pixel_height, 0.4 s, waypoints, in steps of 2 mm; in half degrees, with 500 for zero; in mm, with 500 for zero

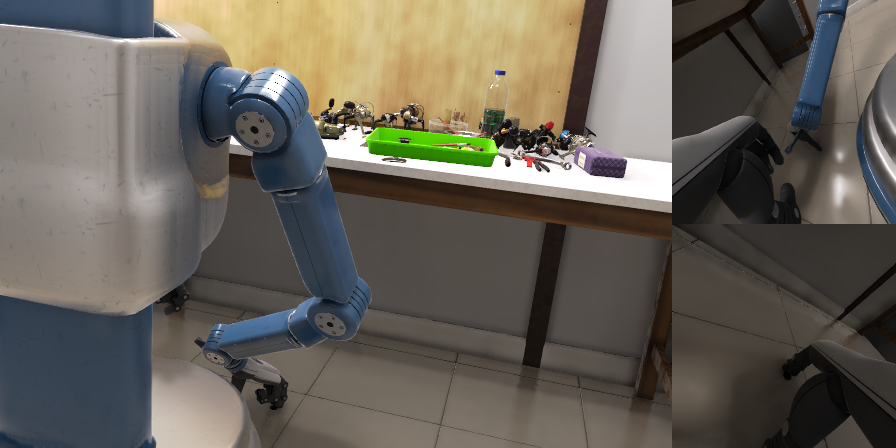R -147 1021 1630, 1 100 1, 73 -1 68, 136, tips 21 -15 175, 34 146 178, 9 149 178, -14 57 94, -30 55 85. L -402 727 1563, -1 100 0, -91 -1 -41, 20, tips 24 -37 155, 24 -95 157, 9 -62 106, -14 -57 94, -30 -55 85. Camera 1040, 2 28 96, 100 -8 0

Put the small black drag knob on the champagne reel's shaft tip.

R252409009500501501500t500500500i500502499m501498500r500500500l500500500 L155314157500500500499t500500500i500500500m500500500r499500500l500500500
